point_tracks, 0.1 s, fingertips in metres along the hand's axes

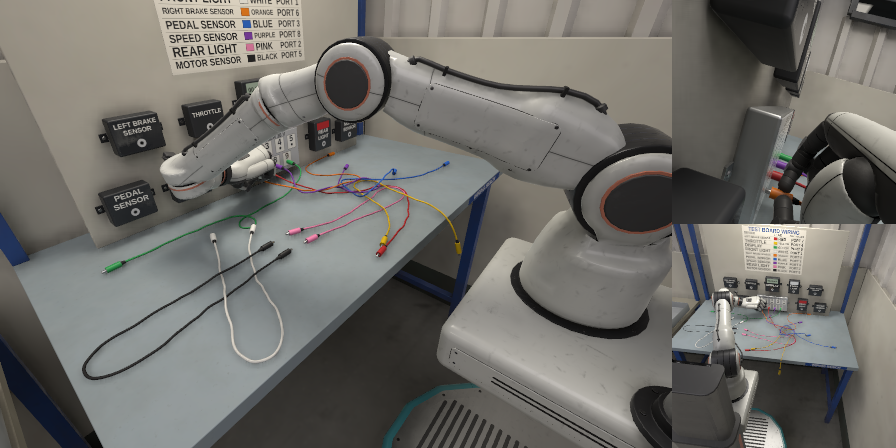R -229 -133 951, 6 32 94, 58 -78 23, 0, tips 23 52 155, 27 78 158, 9 64 89, -14 62 79, -31 60 72. Base. Camera 422, -2 -86 -52
0: (242.8, 155.7, 0.837)
1: (253.9, 179.8, 0.948)
2: (258.3, 174.6, 0.953)
3 thumb: (0.023, 0.052, 0.155)
4 index: (0.027, 0.078, 0.158)
5 middle: (0.009, 0.064, 0.089)
6 ring: (-0.014, 0.062, 0.079)
7 little: (-0.031, 0.060, 0.072)
base: (0.000, 0.000, 0.000)

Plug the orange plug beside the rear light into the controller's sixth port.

0: (242.5, 155.3, 0.837)
1: (253.7, 179.3, 0.948)
2: (258.1, 174.2, 0.953)
3 thumb: (0.028, 0.072, 0.144)
4 index: (0.030, 0.058, 0.145)
5 middle: (0.009, 0.064, 0.088)
6 ring: (-0.015, 0.062, 0.078)
7 little: (-0.031, 0.061, 0.071)
